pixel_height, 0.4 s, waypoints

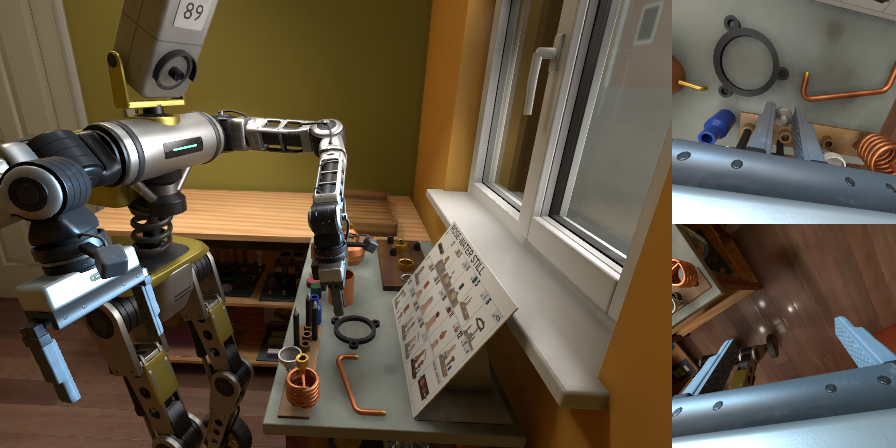R -261 316 368, 19 98 -7, -34 0 -94, 110. L 17 467 710, 16 99 -1, -8 0 -100, 20. Base. Camera 579, 1 36 93, 100 -2 0

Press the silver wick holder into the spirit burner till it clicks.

R114354262500500500500 L380281115500492500480 B500500500
